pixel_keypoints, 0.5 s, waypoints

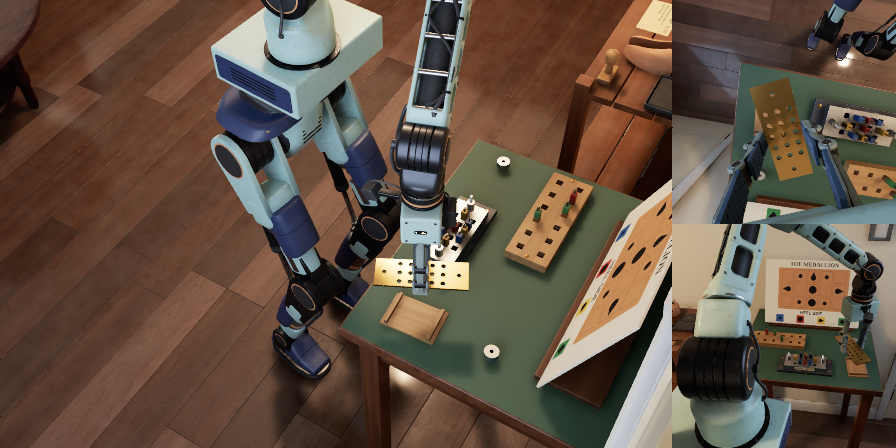R 142 74 1321, 8 64 76, 12 -77 63, 55. Base. Camera 1163, -6 -64 -76

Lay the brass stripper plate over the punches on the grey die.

R606435532615524535592488526 B500500500
